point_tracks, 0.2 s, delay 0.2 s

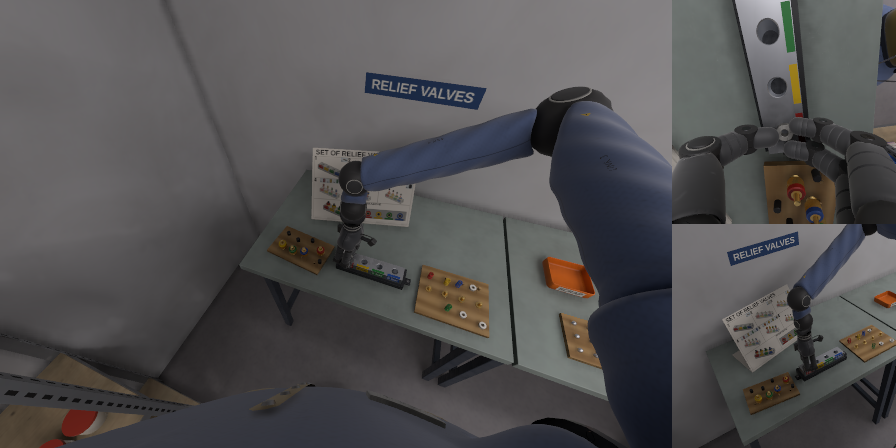R 50 119 912, 0 63 77, -54 65 -53, 8, tips 0 -18 159, 15 15 160, -15 11 160. Base. Camera 828, 0 -64 -77
0: (350.1, 236.1, 0.819)
1: (350.6, 252.7, 0.919)
2: (346.7, 258.2, 0.904)
3: (0.000, -0.018, 0.159)
4: (0.015, 0.015, 0.160)
5: (-0.015, 0.011, 0.160)
base: (0.000, 0.000, 0.000)

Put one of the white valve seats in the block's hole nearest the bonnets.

0: (350.1, 236.3, 0.822)
1: (350.4, 253.4, 0.921)
2: (347.0, 258.2, 0.907)
3: (0.000, -0.016, 0.158)
4: (0.015, 0.013, 0.160)
